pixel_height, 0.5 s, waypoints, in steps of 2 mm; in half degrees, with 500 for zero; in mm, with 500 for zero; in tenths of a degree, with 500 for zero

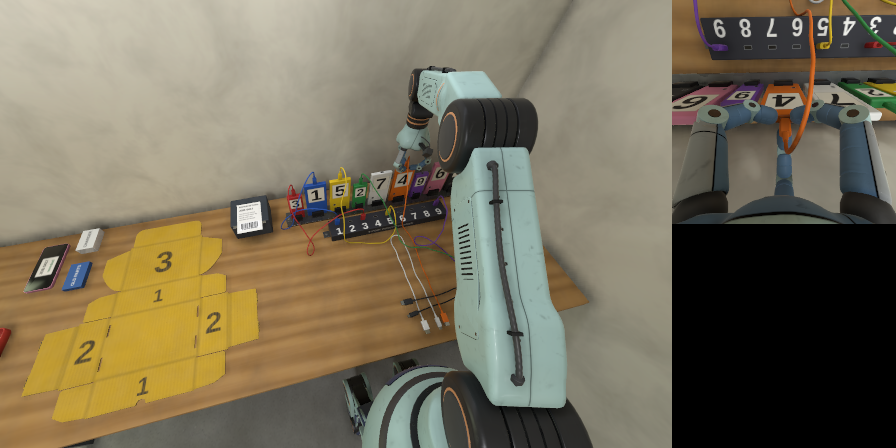R 226 570 623, 1 99 -11, -95 4 30, 17, tips 0 -17 132, 14 8 132, -14 9 132. Base. Camera 1509, 0 82 58, 100 0 0

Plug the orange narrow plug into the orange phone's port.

R406164476512498501491t500505500i496498500m504498500
